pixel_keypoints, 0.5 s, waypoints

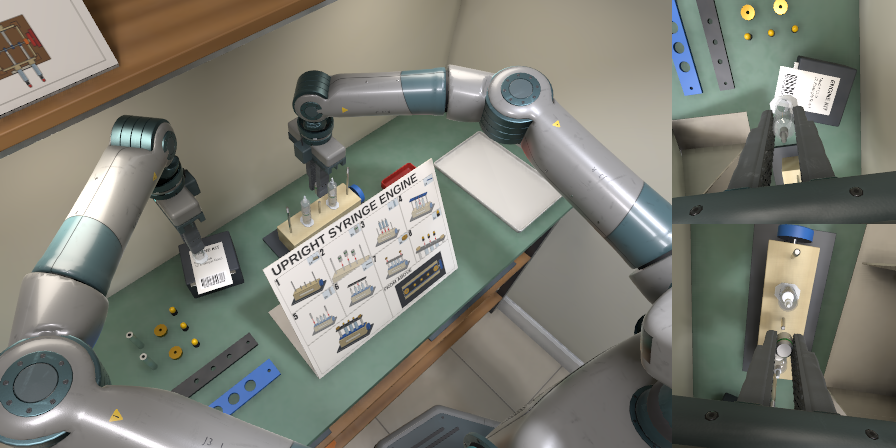R -40 -82 1028, 0 56 83, 65 63 -43, 16. L -268 31 853, 0 56 83, -65 -63 43, 21. Base. Camera 977, 0 -56 -83

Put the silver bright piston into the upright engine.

R481407533478453528486465531 L338466500352515498361532502 B500500500
